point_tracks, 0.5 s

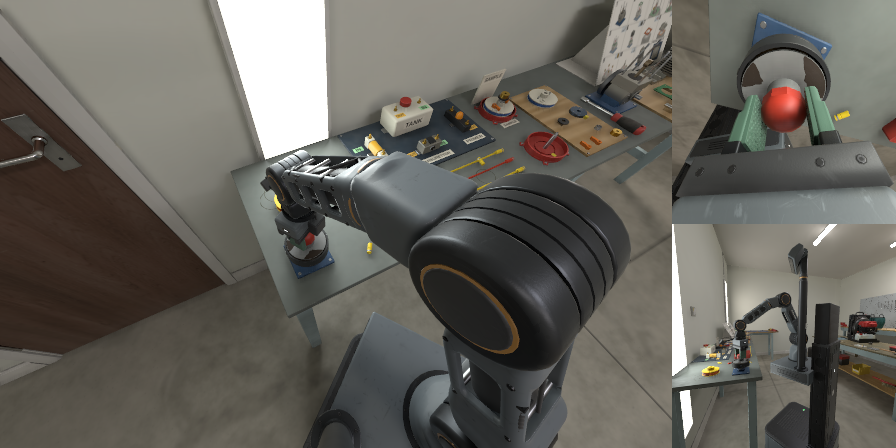R -69 23 607, 0 53 85, 53 -72 45, 42. Base. Head 27 58. Camera 631, 0 -53 -85
0: (298.0, 201.4, 0.506)
1: (295.7, 243.9, 0.593)
2: (312.0, 223.5, 0.621)
base: (0.000, 0.000, 0.000)
head: (0.479, 1.011)

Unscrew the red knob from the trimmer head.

0: (298.5, 201.1, 0.506)
1: (298.5, 242.3, 0.595)
2: (310.1, 224.5, 0.619)
